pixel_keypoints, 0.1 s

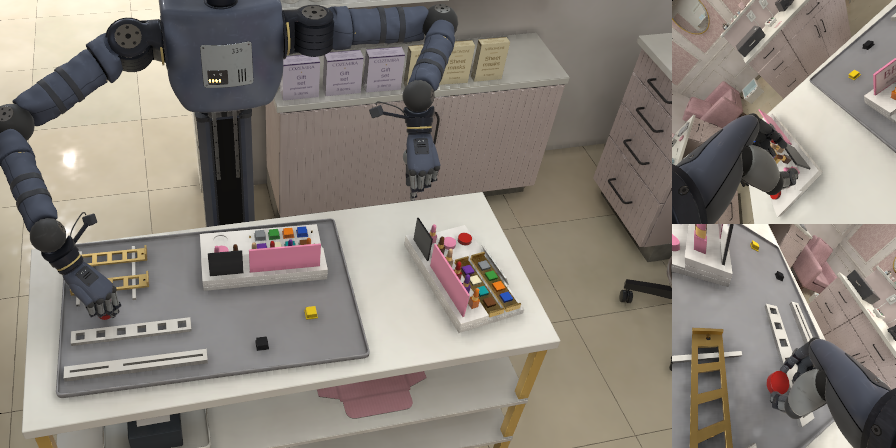R -525 193 1787, -5 70 71, 86 39 -32, 18, tips 15 23 124, 16 69 125, 6 44 71, -10 41 63, -21 40 58. L 180 -85 1890, -5 71 71, -12 -70 70, 21, tips 15 -22 124, 15 -72 125, 6 -44 74, -10 -40 66, -21 -39 60. Base. Camera 1468, 5 -70 -71

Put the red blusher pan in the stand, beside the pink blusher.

R272552502276603500284609503t501513498i501487497m500500497r500500498l501500498 L579388500572435501575455499t500500500i500501500m500500500r500500499l500500500 B500500500
